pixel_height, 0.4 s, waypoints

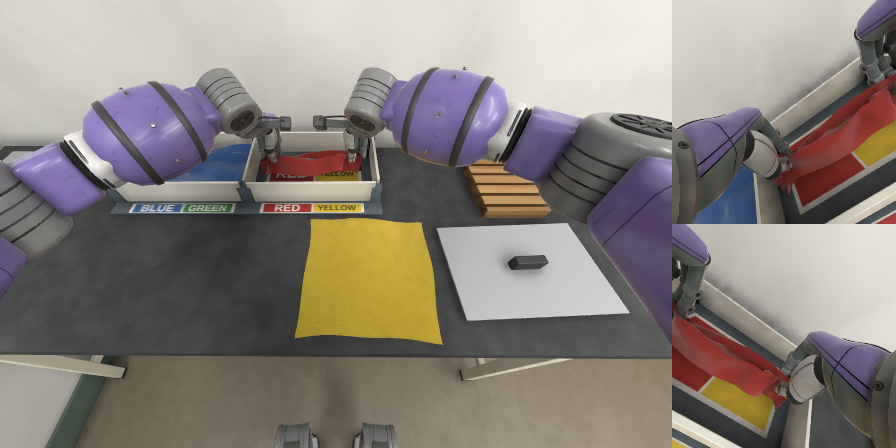R 37 401 485, 0 100 2, -2 -2 100, 1, tips 15 40 123, 21 56 125, 3 56 125, -13 51 122. L -145 401 483, 0 100 2, -3 2 -100, 0, tips 15 -41 123, 21 -53 126, 4 -52 125, -12 -47 121. Base. Head 0 54. Camera 471, 0 81 58, 100 0 0

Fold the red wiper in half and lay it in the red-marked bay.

R351154072500500500499t504533483i498479490m501489495r500499500 L273154071500500500500t505466481i497522489m500511494r500500500 B500500500
